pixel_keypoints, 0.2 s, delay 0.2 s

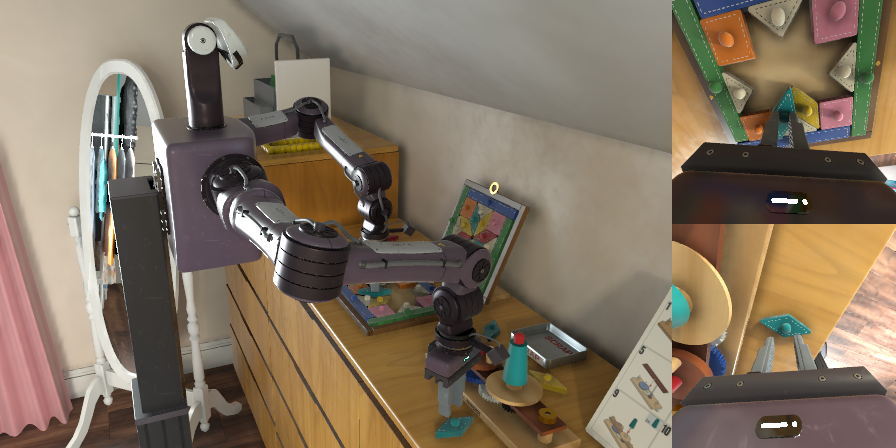R 206 323 1070, 2 93 36, -68 28 -68, 28. L 99 155 1520, 2 93 36, 8 36 -93, 14. Base. Camera 1759, -2 -94 -35

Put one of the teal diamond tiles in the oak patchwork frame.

R625691490629768489613787491 L538524500538591504536586496 B500500500
